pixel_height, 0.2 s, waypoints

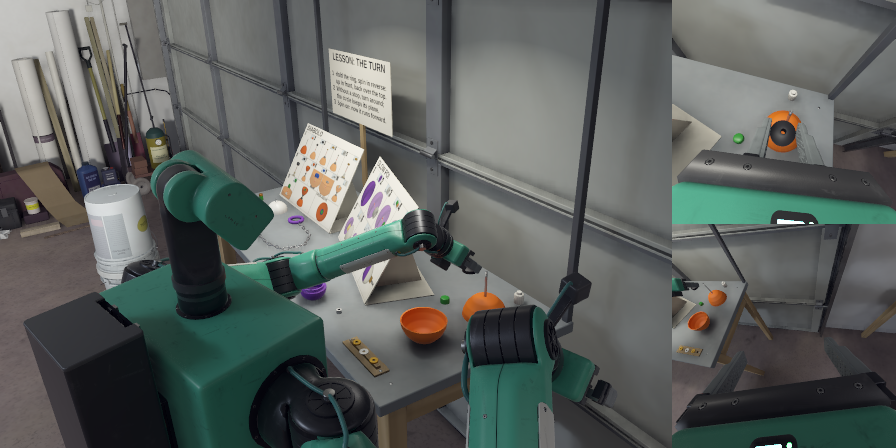R 255 517 610, 49 68 54, 72 3 -69, 110. L 275 714 1260, 62 67 40, 54 0 -84, 35. Base. Camera 871, -3 42 91, 100 7 0

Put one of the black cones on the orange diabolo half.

R560375354500500500500 L483262152500500500492 B500500500
